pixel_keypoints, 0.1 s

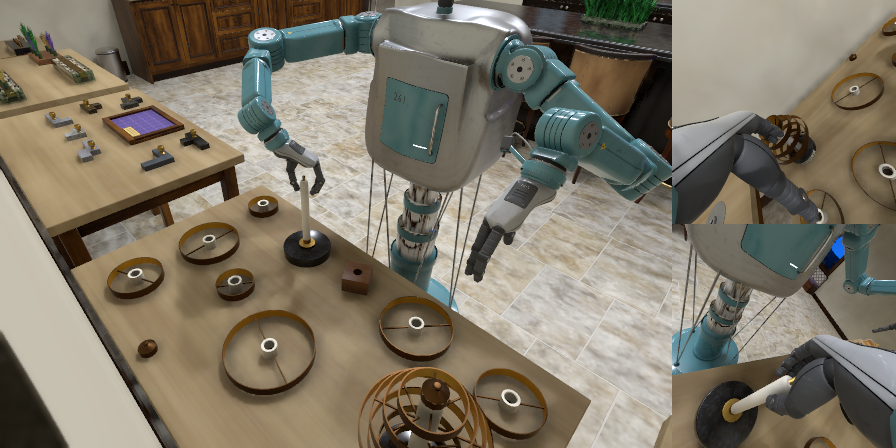R -82 -97 1040, -1 79 61, 98 12 -14, 29, tips 15 25 125, 21 69 125, 4 69 125. L 264 52 668, -1 79 61, 73 -42 55, 96, tips 15 12 123, 21 -106 124, 4 -106 125. Base. Camera 1542, 1 -79 -61

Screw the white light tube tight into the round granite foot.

R466382500460443500475445501t500503500i500498500m500498500 L673456500 B500500500
